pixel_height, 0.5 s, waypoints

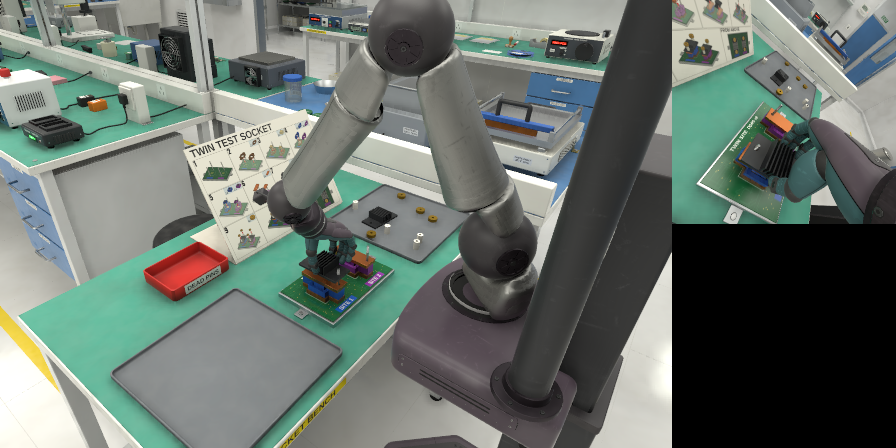R -15 577 776, 1 100 2, 60 -2 80, 46, tips 16 18 124, 21 79 126, 4 79 126, -12 73 122, -28 75 109. Base. Camera 680, 1 53 85, 100 -1 0

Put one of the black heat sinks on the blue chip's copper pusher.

R324261101500500500485t501524495i499485498m500490498r500500500l500500500
